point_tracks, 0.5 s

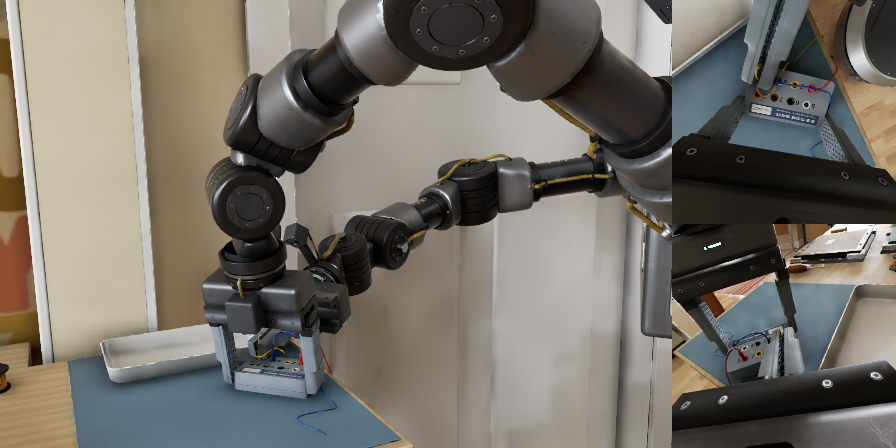R -87 143 750, -48 41 -77, -86 -6 50, 4. L -72 167 701, 10 93 35, 94 3 -34, 90. Camera 297, -2 -99 -16
0: (313.1, 293.6, 0.843)
1: (269.7, 345.7, 0.744)
2: (253.6, 342.5, 0.756)
10: (255.2, 275.6, 0.659)
11: (316.4, 379.3, 0.682)
12: (226.6, 368.4, 0.720)

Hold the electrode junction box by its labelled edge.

0: (312.7, 291.9, 0.842)
1: (268.1, 344.1, 0.744)
2: (254.5, 341.4, 0.754)
10: (255.4, 275.4, 0.659)
11: (312.2, 378.6, 0.684)
12: (230.6, 368.4, 0.718)
